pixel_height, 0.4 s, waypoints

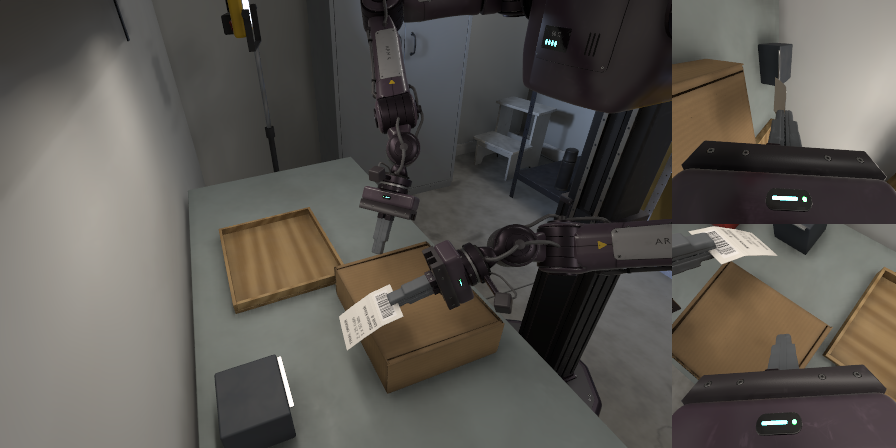R 58 496 629, -28 83 -48, -86 0 50, 0. L 72 474 458, -92 36 -16, -36 -93 -7, 0. Base. Camera 647, -4 56 82, 100 6 0

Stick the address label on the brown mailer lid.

R377247151500500500501 L421269169499489502501 B500500500
